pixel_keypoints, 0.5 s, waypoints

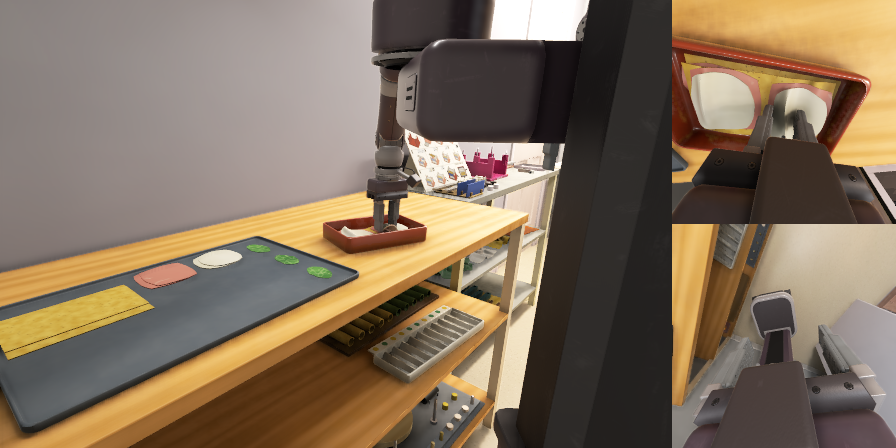R 445 -110 735, -2 96 28, 100 3 -5, 94. L 130 3 1047, -1 96 28, 89 -11 43, 32. Base. Camera 1195, 2 -96 -29

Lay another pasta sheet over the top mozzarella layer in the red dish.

R752307500708408500771410500 L550419492555487492539489492 B500500500
